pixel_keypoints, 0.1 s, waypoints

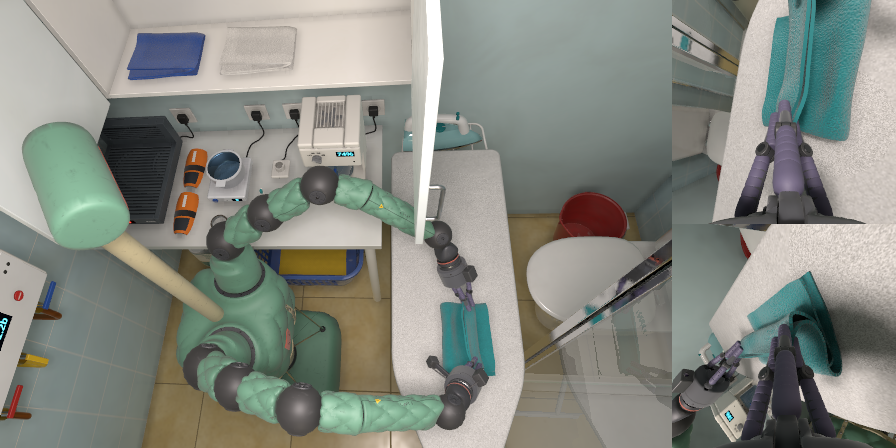R 379 382 1267, 50 -19 84, 13 98 14, 9. L 381 233 1339, 44 83 34, -87 49 -8, 10. Camera 2297, -12 -43 -89

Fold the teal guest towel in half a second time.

R599734477617697472619708471 L594563479611615474617610472
